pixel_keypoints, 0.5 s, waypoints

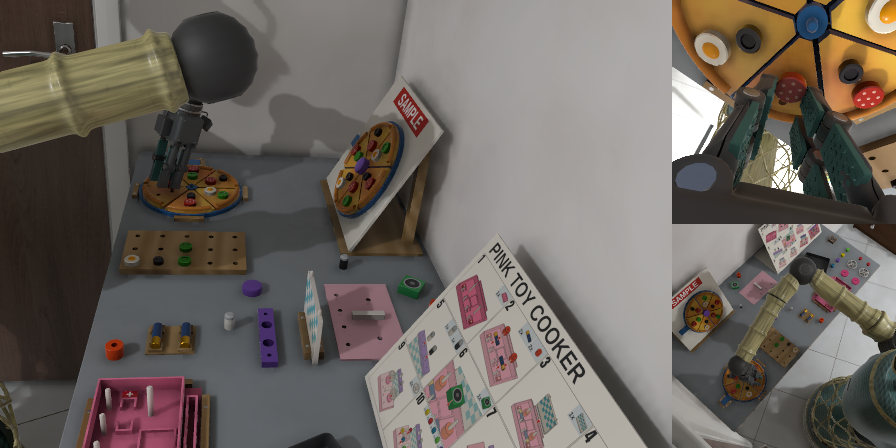R -362 -101 1348, -35 89 30, 62 46 -64, 25. Camera 683, 11 -86 -50

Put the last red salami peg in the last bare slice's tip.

R346359505327431504334442507
